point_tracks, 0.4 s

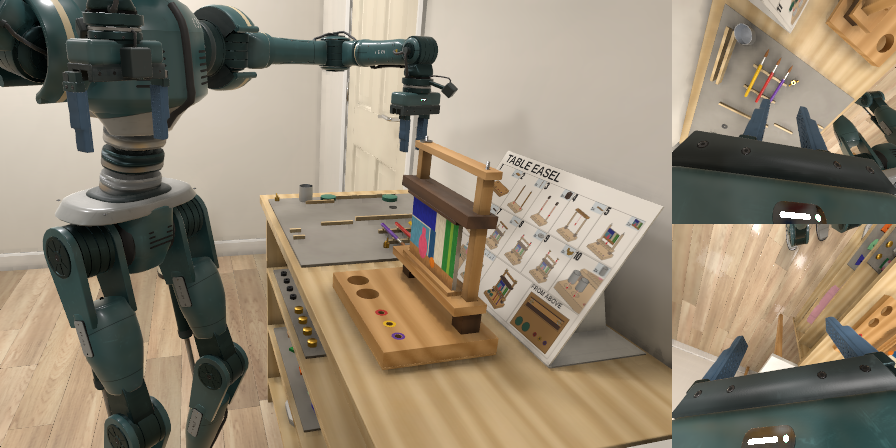R -281 -117 701, -4 94 33, 50 -27 82, 110. L 176 -181 1217, -4 95 32, -82 15 -55, 38. Base. Camera 483, 4 -94 -33
0: (115.2, 39.6, 0.662)
1: (80.3, 141.8, 0.648)
2: (162.1, 129.0, 0.755)
10: (415.6, 91.5, 1.178)
11: (401.5, 145.7, 1.201)
12: (420.4, 143.9, 1.233)
base: (0.000, 0.000, 0.000)

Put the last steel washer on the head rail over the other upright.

0: (115.2, 39.6, 0.662)
1: (80.3, 141.8, 0.648)
2: (162.1, 129.1, 0.754)
10: (412.2, 105.4, 1.261)
11: (399.9, 156.1, 1.282)
12: (415.8, 153.6, 1.318)
